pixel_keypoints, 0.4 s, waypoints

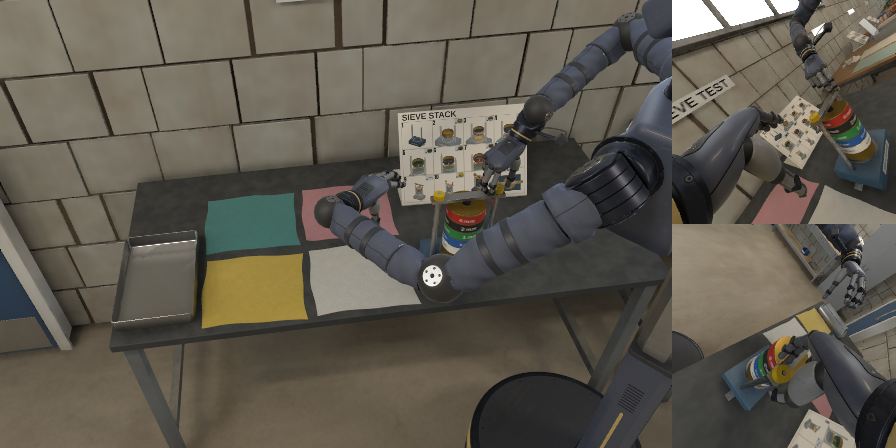R 435 -97 1586, 3 72 69, -85 39 -37, 46, tips 15 17 125, 24 77 125, 6 78 126, -10 40 66, -21 39 60. L 132 -53 1496, 41 29 87, -52 85 -4, 96, tips 15 12 123, 21 -106 124, 4 -106 125, -13 -107 122, -28 -104 102. Base. Camera 1324, -3 -72 -69

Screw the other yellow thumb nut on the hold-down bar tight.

R669390500665433505657455495t500499500i500501500m500500500r500500500l500500500 L534443500i500500500m500500500
